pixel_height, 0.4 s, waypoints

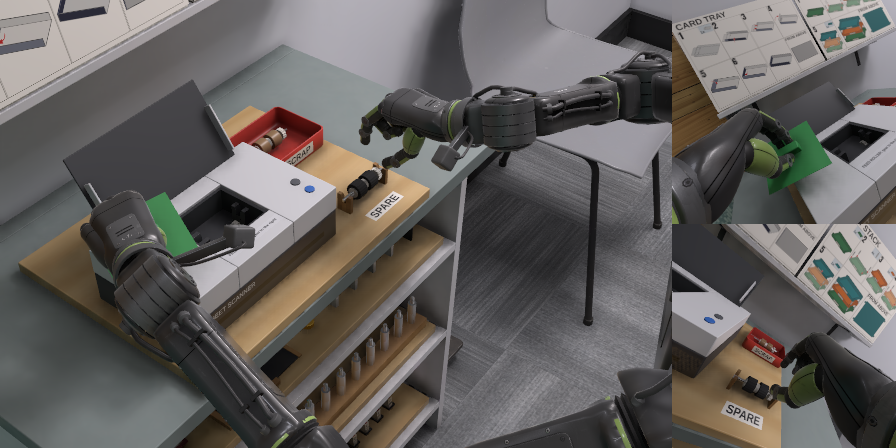R 56 850 1134, -41 87 28, -68 -50 54, 17, tips 15 24 125, 15 69 125, 6 43 74, -10 41 66, -21 39 60. L -231 780 869, -8 80 59, 50 55 -67, 9, tips 15 -36 124, 24 -60 125, 6 -60 126, -10 -44 56, -22 -42 51. Base. Camera 952, 0 66 75, 100 0 0

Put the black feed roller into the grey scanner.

R385156094500500493500t499499500i500500500m500500499r500500500l501500499 L142237172500500500491t502485495i498507498m500508496r500500499l500500500 B500500500
